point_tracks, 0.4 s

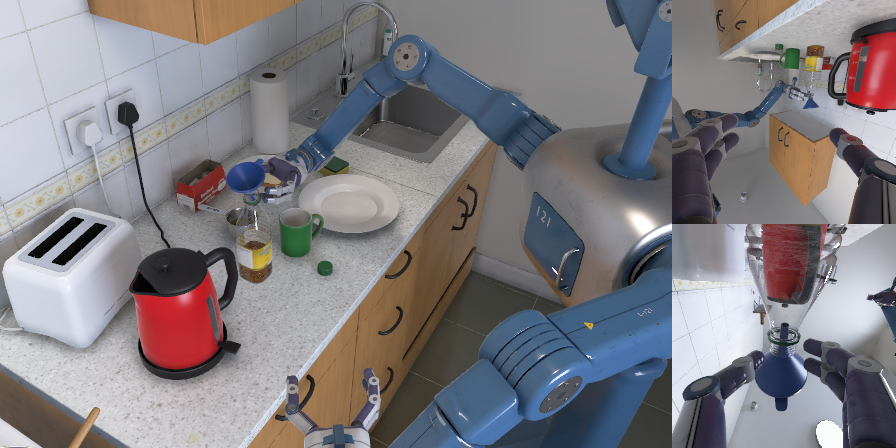R -165 -77 1263, -49 41 -77, 84 45 -30, 42, tips 0 -30 146, 12 29 147, -12 29 146. L -8 247 928, -9 -61 79, -100 1 -10, 100, tips 0 60 145, 12 -58 146, -12 -58 146. Camera 942, 4 -79 -61
0: (288.5, 167.4, 1.355)
1: (245.4, 180.2, 1.272)
2: (269.0, 192.8, 1.253)
3: (0.000, -0.030, 0.146)
4: (0.012, 0.029, 0.147)
5: (-0.012, 0.029, 0.146)
10: (336.8, 452.5, 0.833)
11: (291.2, 383.6, 0.922)
12: (368.3, 380.5, 0.934)
13: (0.000, 0.060, 0.145)
14: (0.012, -0.058, 0.146)
15: (-0.012, -0.058, 0.146)

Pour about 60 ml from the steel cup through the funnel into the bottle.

0: (288.1, 167.0, 1.355)
1: (244.9, 179.7, 1.272)
2: (268.6, 192.4, 1.253)
4: (0.012, 0.030, 0.147)
10: (336.7, 452.4, 0.833)
11: (291.1, 383.6, 0.922)
12: (368.3, 380.5, 0.934)
